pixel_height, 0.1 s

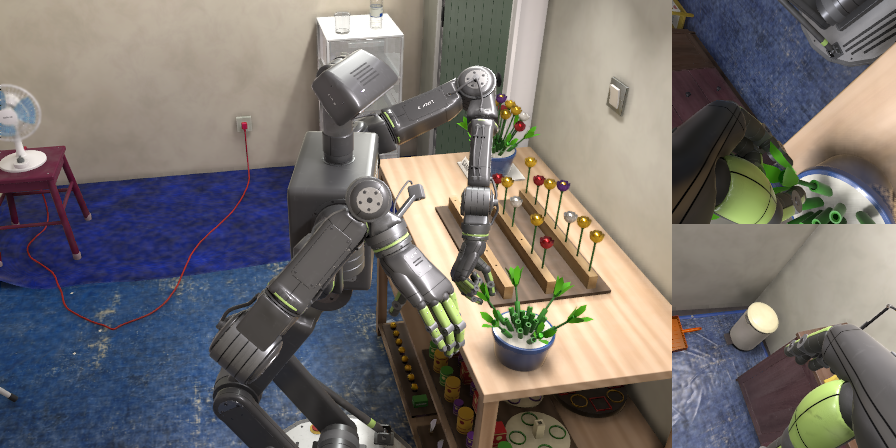R 127 716 839, -1 100 0, 76 0 -64, 96, tips 15 -12 123, 21 106 124, 4 106 125, -13 107 122, -28 104 102. L 324 1005 1278, 56 77 -31, 83 -49 27, 9, tips 16 -29 123, 16 -62 125, 7 -44 64, -10 -42 57, -22 -41 52. Base. Camera 1149, -1 53 85, 100 2 0

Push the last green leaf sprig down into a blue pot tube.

R425324433500500500500t500500500 L482294146500500500515t500513500i500486500m500501505r500501504l500500502 B500500500
